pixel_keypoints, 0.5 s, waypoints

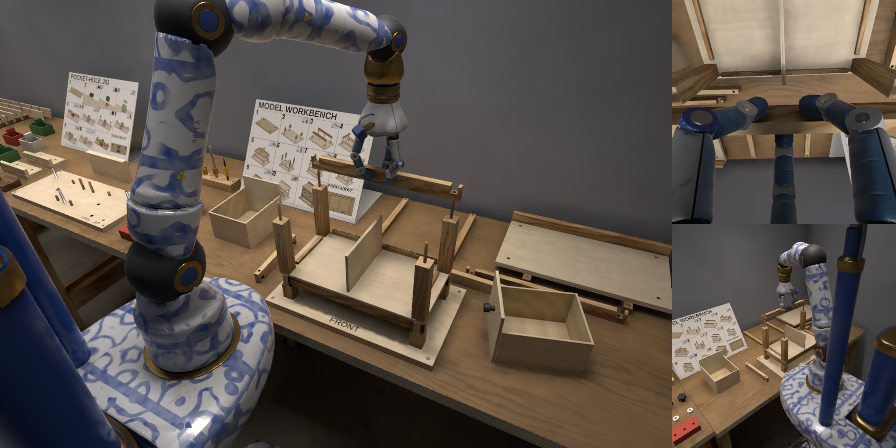R 91 -103 868, 3 84 54, -47 -46 75, 25, tips 0 -25 147, 22 11 147, -10 6 147. Base. Camera 697, -5 -82 -56

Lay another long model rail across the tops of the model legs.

R545344507548434513540424500t500502499i498501500m509495495 B500500500
